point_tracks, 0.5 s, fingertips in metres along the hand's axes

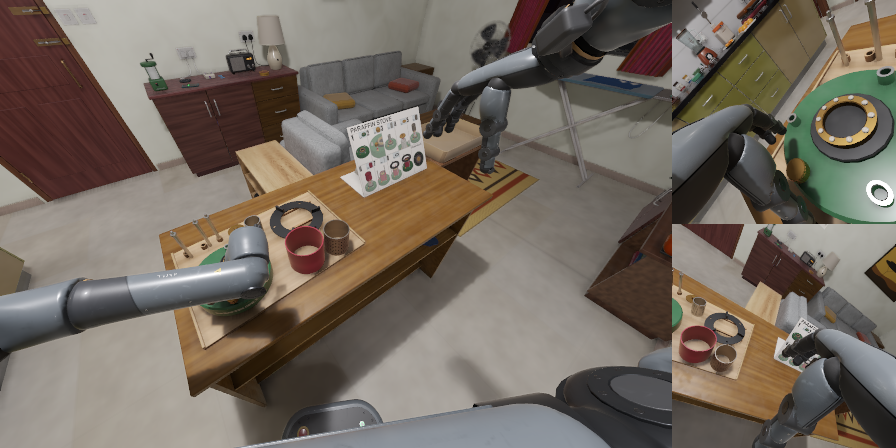R 195 -125 357, 0 68 73, -36 -68 63, 96, tips 17 -13 122, 29 106 123, 6 107 125, -18 107 121. L -282 180 588, -1 69 72, 99 -10 11, 96, tips 16 12 122, 29 -103 124, 6 -101 125, -13 -40 66. Camera 660, 0 -68 -73
0: (497.4, 50.6, 0.269)
1: (486.1, 162.9, 0.320)
2: (433.8, 129.1, 0.394)
3 thumb: (0.017, -0.013, 0.122)
4 index: (0.029, 0.106, 0.123)
5 middle: (0.006, 0.107, 0.125)
6 ring: (-0.018, 0.107, 0.121)
10: (209.6, 266.5, 0.501)
11: (250.4, 288.7, 0.594)
12: (204.4, 294.6, 0.581)
13 thumb: (0.016, 0.012, 0.122)
14 index: (0.029, -0.103, 0.124)
15 middle: (0.006, -0.101, 0.125)
16 ring: (-0.013, -0.040, 0.066)

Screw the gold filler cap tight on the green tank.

0: (497.7, 50.6, 0.269)
1: (486.4, 163.0, 0.320)
2: (434.1, 129.2, 0.394)
10: (209.2, 266.4, 0.501)
11: (247.4, 288.9, 0.593)
12: (207.6, 294.5, 0.582)
13 thumb: (0.016, 0.002, 0.124)
14 index: (0.028, -0.093, 0.125)
15 middle: (0.006, -0.094, 0.125)
16 ring: (-0.013, -0.041, 0.066)
